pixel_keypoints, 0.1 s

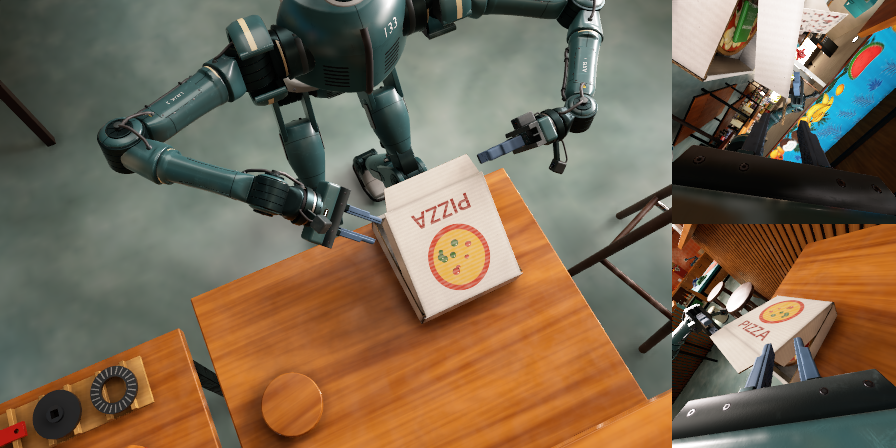R 65 10 1079, 87 29 41, -32 95 1, 29. L 303 -136 1147, -90 42 -11, 11 -1 -99, 39. Base. Camera 1189, -3 -38 -92

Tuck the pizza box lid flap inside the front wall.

R479478498539488498530525498 L701363501656394499644398499
